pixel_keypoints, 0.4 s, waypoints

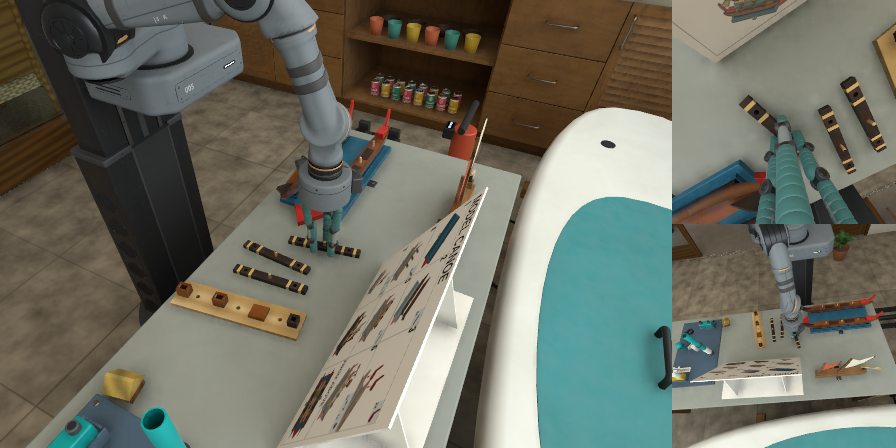R -27 46 932, -3 73 68, -25 66 -71, 27. Base. Camera 685, 2 -73 -68

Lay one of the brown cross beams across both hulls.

R488414441488481436486491456
